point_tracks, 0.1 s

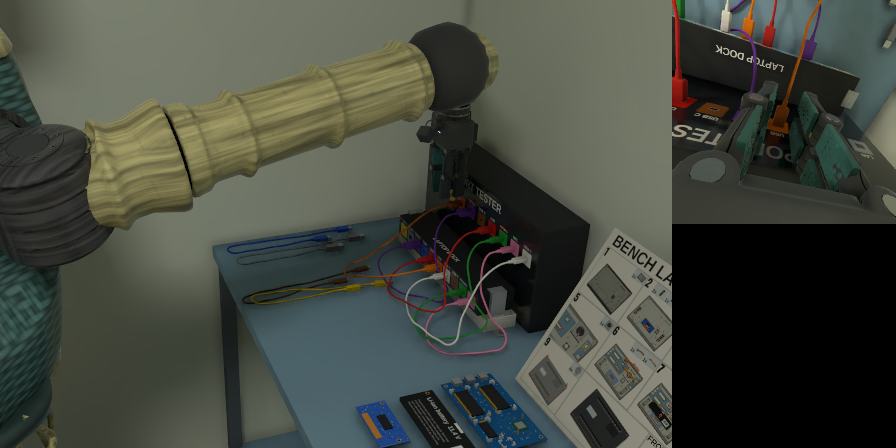R 222 -77 1665, -2 89 45, -35 -43 83, 25. Base. Camera 862, 2 -89 -45
0: (451.0, 127.7, 1.610)
1: (451.6, 188.9, 1.646)
2: (441.2, 180.1, 1.683)
base: (0.000, 0.000, 0.000)

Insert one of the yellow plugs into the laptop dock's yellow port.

0: (435.8, 129.8, 1.589)
1: (436.7, 191.8, 1.625)
2: (426.5, 182.8, 1.662)
